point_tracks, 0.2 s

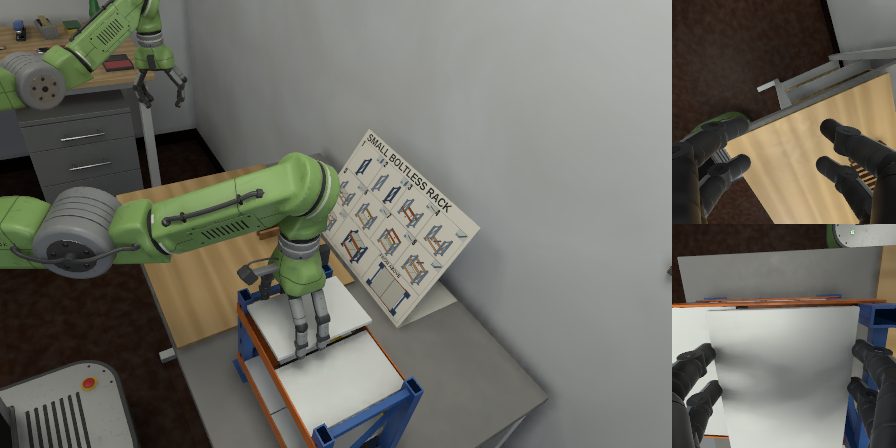R -72 153 764, -12 80 59, -52 -56 65, 113, tips 18 -65 148, 18 64 148, -18 64 148, -18 -64 148. L -459 -332 1247, -4 75 66, 99 -5 12, 59, tips 18 38 147, 18 -38 147, -18 -38 147, -18 38 146. Base. Camera 872, 13 -74 -65
0: (296.1, 261.3, 0.694)
1: (310.7, 345.9, 0.721)
2: (273.3, 290.0, 0.807)
3: (0.018, -0.065, 0.148)
4: (0.018, 0.064, 0.148)
5: (-0.018, 0.064, 0.148)
6: (-0.018, -0.064, 0.148)
10: (153.0, 54.2, 1.168)
11: (178.2, 98.4, 1.252)
12: (147.4, 99.0, 1.243)
13: (0.018, 0.038, 0.147)
14: (0.018, -0.038, 0.147)
15: (-0.018, -0.038, 0.147)
16: (-0.018, 0.038, 0.146)
base: (0.000, 0.000, 0.000)

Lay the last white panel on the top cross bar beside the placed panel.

0: (295.8, 263.8, 0.696)
1: (308.4, 344.6, 0.728)
2: (275.2, 295.1, 0.805)
3: (0.018, -0.044, 0.150)
4: (0.018, 0.032, 0.150)
5: (-0.018, 0.032, 0.151)
6: (-0.018, -0.031, 0.150)
10: (151.4, 46.7, 1.188)
11: (173.4, 91.4, 1.273)
12: (142.7, 90.1, 1.260)
13: (0.018, 0.037, 0.146)
14: (0.018, -0.037, 0.146)
15: (-0.018, -0.037, 0.147)
